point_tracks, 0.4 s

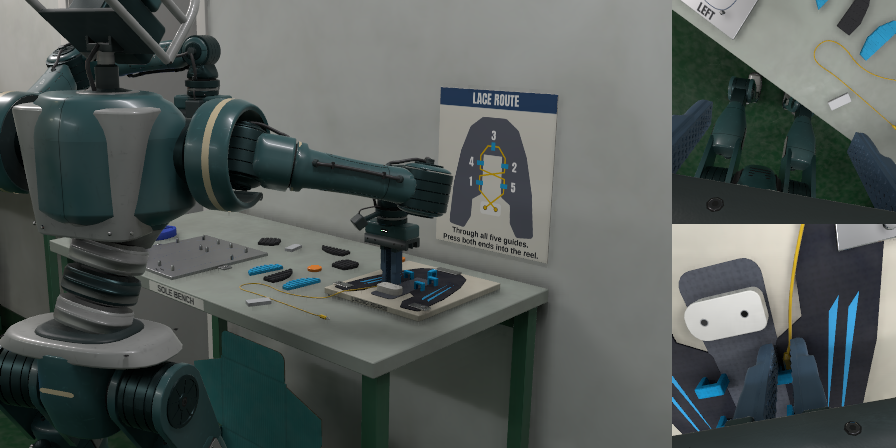R 115 114 1715, 0 97 22, -73 -15 67, 12. L -268 -142 1680, 0 97 23, 94 8 -34, 110. Base. Camera 544, 0 -97 -23
0: (391.0, 221.4, 1.688)
1: (396.1, 278.9, 1.704)
2: (384.2, 275.8, 1.726)
10: (202.0, 94.6, 1.652)
11: (232.6, 155.4, 1.658)
12: (176.4, 151.9, 1.702)
base: (0.000, 0.000, 0.000)

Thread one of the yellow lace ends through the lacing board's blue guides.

0: (390.5, 220.3, 1.687)
1: (398.7, 278.6, 1.698)
2: (380.8, 274.0, 1.730)
10: (202.1, 94.6, 1.652)
11: (232.6, 155.3, 1.658)
12: (176.5, 151.9, 1.702)
